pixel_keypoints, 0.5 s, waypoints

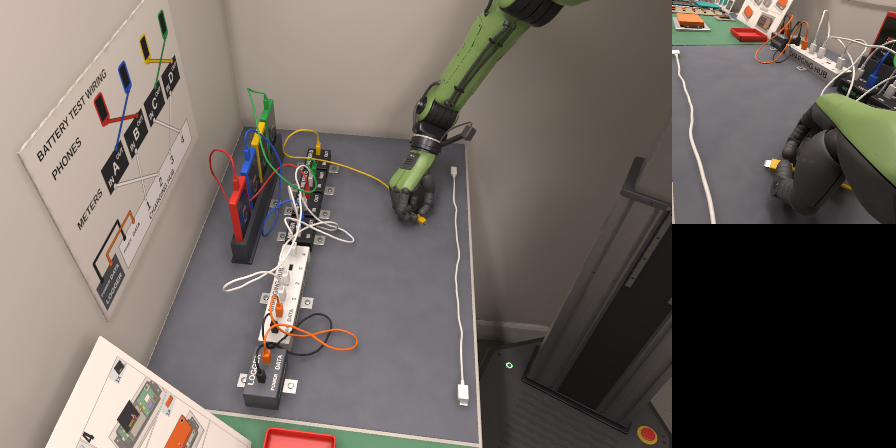R 169 -9 1137, 20 90 38, -80 37 -47, 0, tips 18 37 105, 18 58 108, 7 44 75, -10 40 66. Base. Camera 824, 0 -69 -73

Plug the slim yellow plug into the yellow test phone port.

R570410498586486502574496499t498489503i499505499m500500500r500500500
